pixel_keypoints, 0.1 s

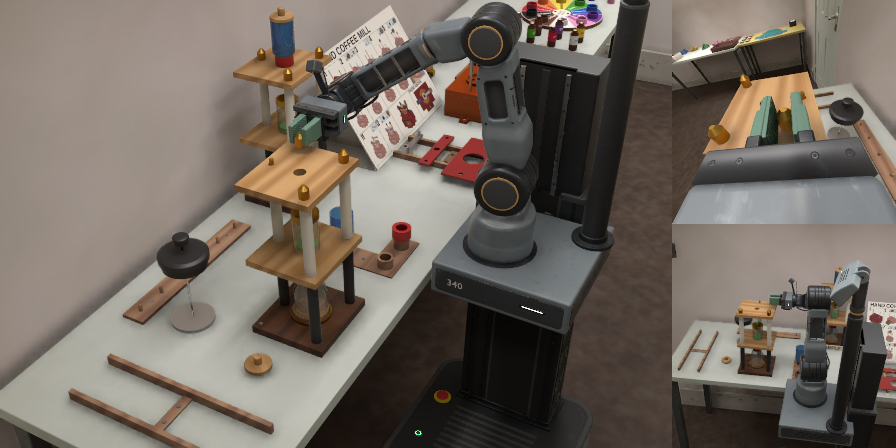R -69 -175 1636, -50 53 -69, -87 -25 43, 19. Base. Camera 2006, -3 -82 -57

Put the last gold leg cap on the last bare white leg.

R495328501468368504460366499 B500500500
